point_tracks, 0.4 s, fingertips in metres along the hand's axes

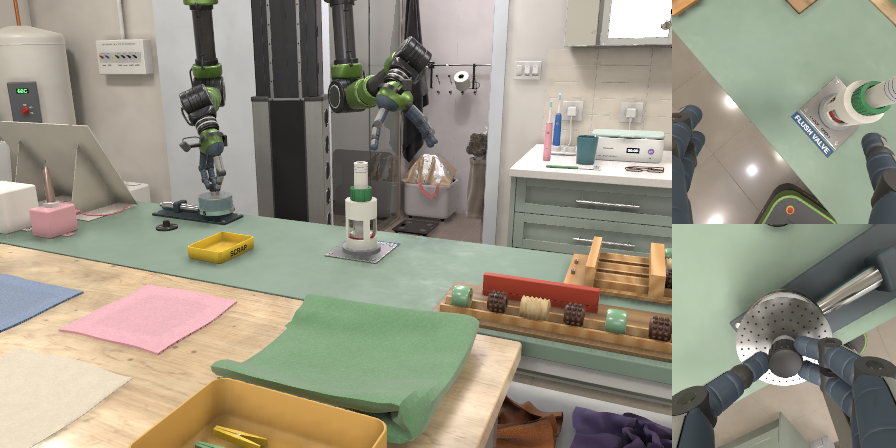R -337 -110 1677, 2 95 30, -59 -23 77, 19, tips 0 -19 144, 12 16 146, -12 18 146. L 161 -196 1445, 17 96 -21, -95 11 -28, 126, tips 0 75 145, 12 -74 147, -12 -74 147. Base. Camera 465, -2 -96 -28
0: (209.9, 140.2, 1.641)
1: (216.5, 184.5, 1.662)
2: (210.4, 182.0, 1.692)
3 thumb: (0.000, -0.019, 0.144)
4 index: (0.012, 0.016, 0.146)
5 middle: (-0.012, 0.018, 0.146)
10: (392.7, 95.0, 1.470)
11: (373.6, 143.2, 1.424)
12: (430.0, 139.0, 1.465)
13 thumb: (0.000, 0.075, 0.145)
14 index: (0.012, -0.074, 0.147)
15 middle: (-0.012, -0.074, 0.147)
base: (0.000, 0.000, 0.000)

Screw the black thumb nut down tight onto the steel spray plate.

0: (210.4, 139.7, 1.642)
1: (219.7, 183.6, 1.665)
2: (207.8, 182.1, 1.687)
3 thumb: (0.000, -0.022, 0.145)
4 index: (0.012, 0.018, 0.146)
5 middle: (-0.012, 0.020, 0.146)
10: (392.7, 94.9, 1.470)
11: (373.6, 143.2, 1.424)
12: (430.0, 139.0, 1.465)
